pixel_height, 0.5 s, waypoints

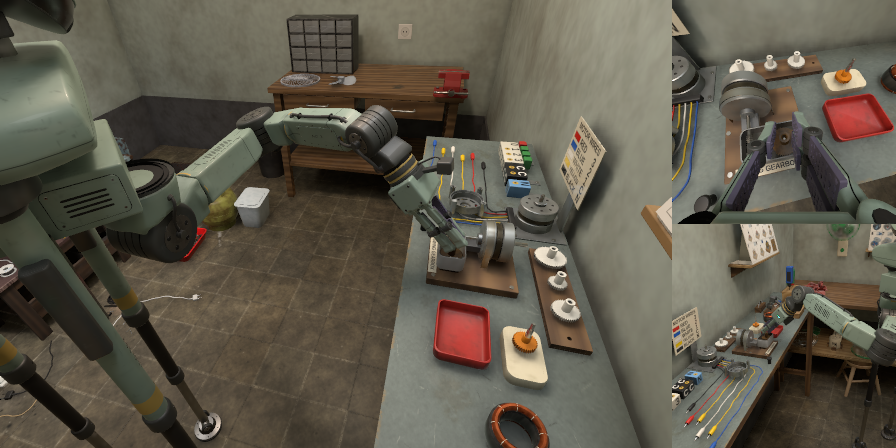R 203 430 503, 62 72 -32, -46 0 -89, 20. Base. Camera 524, -2 62 79, 100 4 0

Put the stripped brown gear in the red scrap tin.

R452239084 B500500500
